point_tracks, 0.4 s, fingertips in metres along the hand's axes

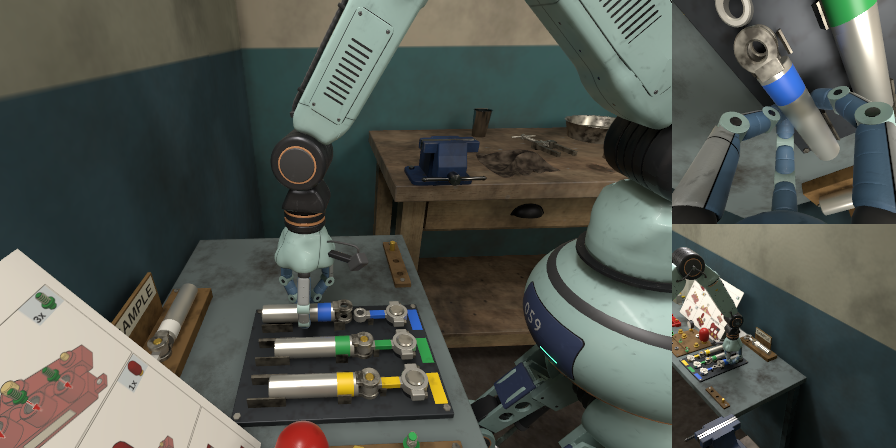R -48 135 583, -2 89 45, -86 21 -46, 15, tips 0 -4 146, 31 19 146, -5 4 146. Base. Camera 432, -1 -88 -48
0: (304.5, 241.2, 0.529)
1: (315.3, 300.5, 0.591)
2: (296.4, 307.2, 0.575)
3 thumb: (0.000, -0.004, 0.146)
4 index: (0.031, 0.019, 0.146)
5 middle: (-0.005, 0.004, 0.146)
base: (0.000, 0.000, 0.000)

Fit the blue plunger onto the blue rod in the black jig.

0: (311.0, 244.8, 0.533)
1: (322.4, 303.0, 0.596)
2: (300.8, 310.8, 0.578)
3 thumb: (0.000, 0.022, 0.127)
4 index: (-0.004, -0.002, 0.127)
5 middle: (0.024, -0.014, 0.118)
